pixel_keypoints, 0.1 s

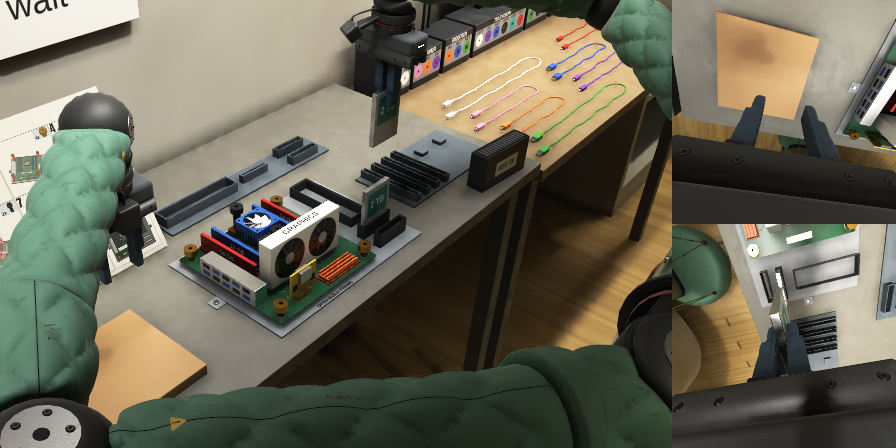R 85 -213 1277, -4 82 58, -76 -40 51, 9. L -294 56 1037, -3 82 57, 65 -42 64, 42. Camera 823, 3 -82 -57

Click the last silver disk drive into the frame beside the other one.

R564253502563357503553351500 L272449500
